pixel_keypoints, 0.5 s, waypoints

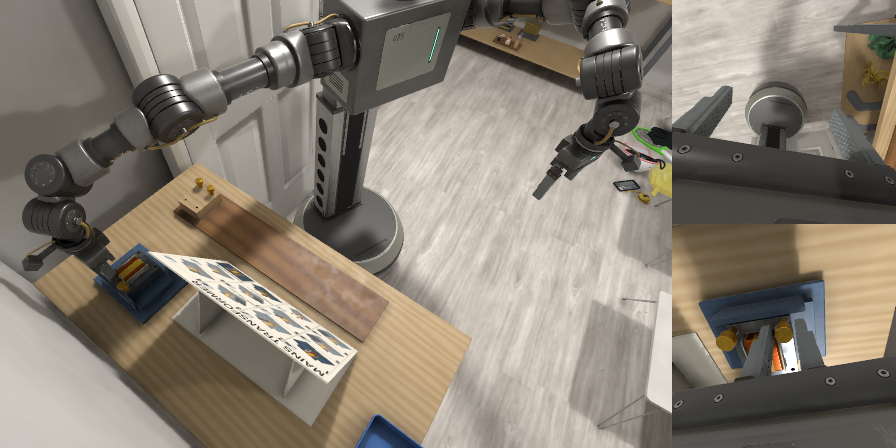R -543 106 863, -7 57 82, -84 -48 26, 26. L 516 -95 866, -7 57 82, -84 42 -36, 110. Base. Camera 901, 7 -57 -82

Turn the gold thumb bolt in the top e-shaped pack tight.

R244526500280558517260574483 L748382500 B500500500
